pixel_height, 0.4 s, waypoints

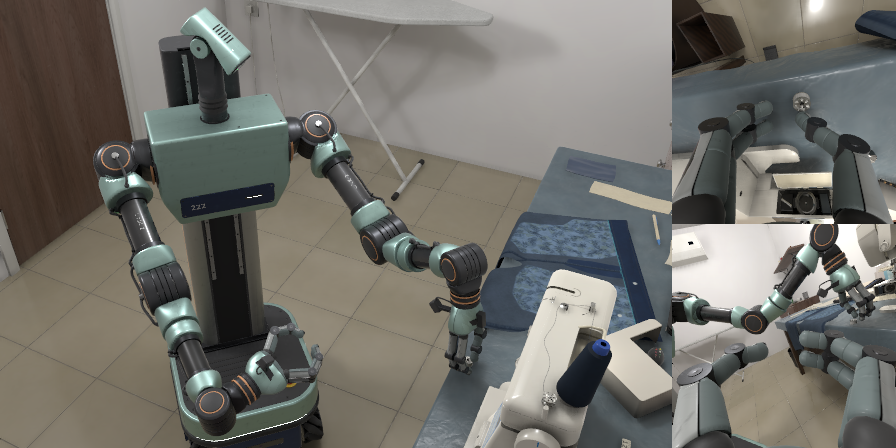R -55 1030 1017, 75 -17 63, 65 31 -69, 30, tips 0 -24 130, 12 23 130, -12 23 130. L 274 1100 1024, 12 98 -17, 66 5 75, 25, tips 0 22 146, 12 -20 147, -12 -20 146. Camera 1131, 0 59 81, 100 0 0

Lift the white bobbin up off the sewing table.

R310339101500500500499t500500500i500500500m500500500 L467352041514500510499t500500500i500500500m500500500
